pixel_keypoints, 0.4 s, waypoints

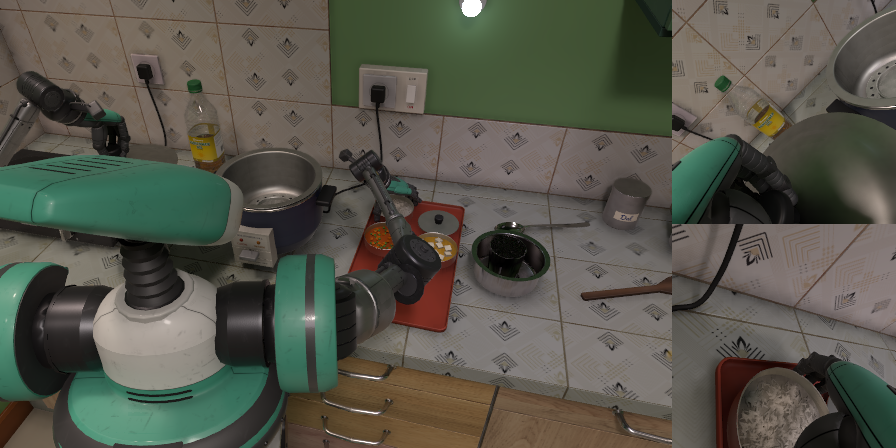R 147 -37 1393, 2 77 64, 78 -41 47, 96, tips 15 1 125, 21 119 115, 4 118 117, -12 117 116, -28 115 95. L -477 -148 1114, -1 76 65, -39 59 -70, 15, tips 15 -28 124, 20 -58 124, 4 -59 125, -12 -56 121, -27 -57 110. Base. Camera 879, -2 -78 -63

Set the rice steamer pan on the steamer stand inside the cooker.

R555422499537490499568465499t500496499i500503497m500504498r500504498l500502499 L266322499279401504285394495t498487497i500501500m501512494r501506497l500499500 B500500500
